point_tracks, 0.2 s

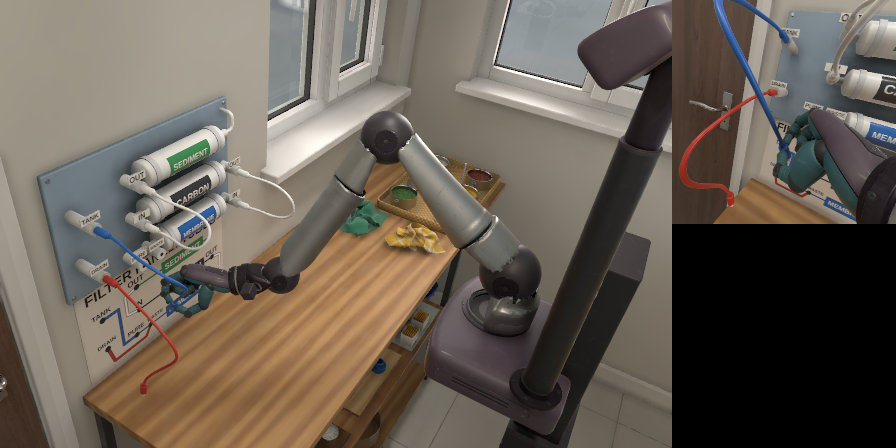R -338 169 1170, -71 69 14, -70 -70 -8, 3, tips 18 33 107, 18 58 108, 7 44 63, -10 42 57, -22 41 51. Camera 1108, 9 -82 -57
0: (209.1, 265.8, 1.153)
1: (173.5, 309.8, 1.171)
2: (165.1, 301.9, 1.169)
3: (0.018, 0.033, 0.107)
4: (0.018, 0.058, 0.108)
5: (0.007, 0.044, 0.063)
6: (-0.010, 0.042, 0.057)
7: (-0.022, 0.041, 0.051)

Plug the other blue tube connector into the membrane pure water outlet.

0: (222.4, 259.7, 1.170)
1: (183.5, 299.4, 1.189)
2: (176.5, 292.9, 1.184)
3: (0.019, 0.045, 0.100)
4: (0.021, 0.045, 0.101)
5: (0.007, 0.045, 0.063)
6: (-0.010, 0.043, 0.056)
7: (-0.021, 0.041, 0.052)
